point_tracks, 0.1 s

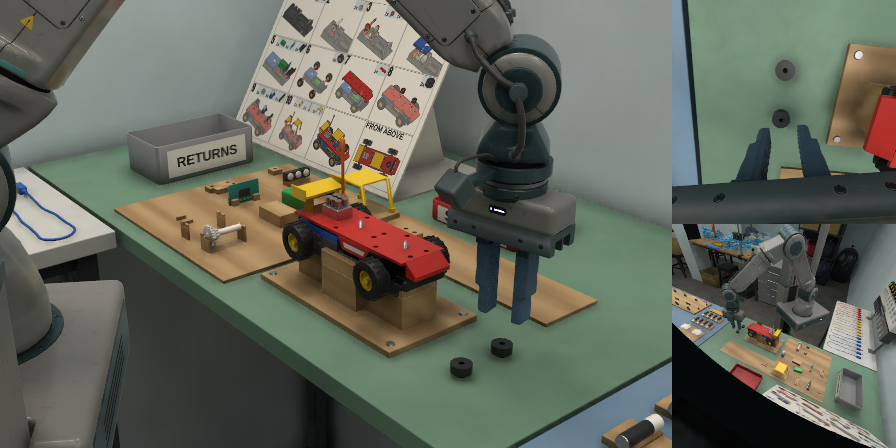R 164 78 909, 1 92 39, -76 -25 60, 27. Base. Camera 476, -1 -92 -39
0: (511.4, 188.0, 0.862)
1: (524.2, 310.2, 0.895)
2: (482.8, 295.7, 0.923)
base: (0.000, 0.000, 0.000)

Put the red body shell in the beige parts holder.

0: (503.7, 135.3, 0.875)
1: (509.8, 260.5, 0.902)
2: (482.5, 243.0, 0.940)
